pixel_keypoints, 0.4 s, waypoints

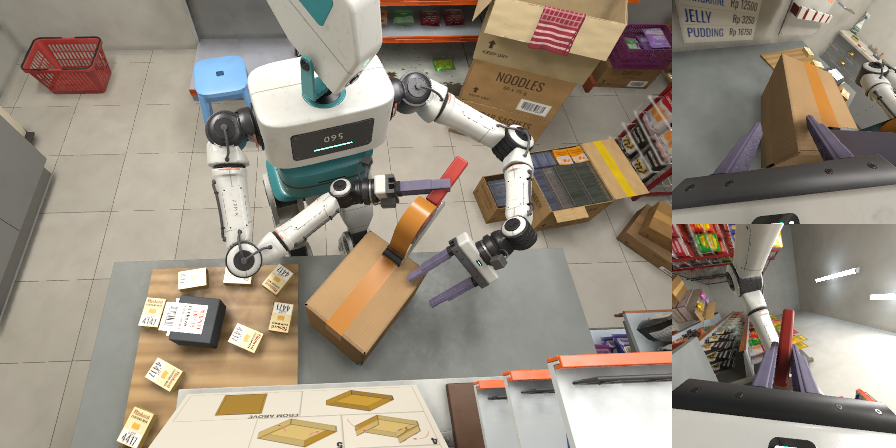R 267 -94 955, 97 -5 -25, -25 -14 -96, 22. L 219 163 976, -75 55 36, -64 -73 -23, 81. Base. Camera 1124, 1 -46 -89

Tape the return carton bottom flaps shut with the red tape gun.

R566433510614428498615425520 L627560505574578509597615506 B500500500
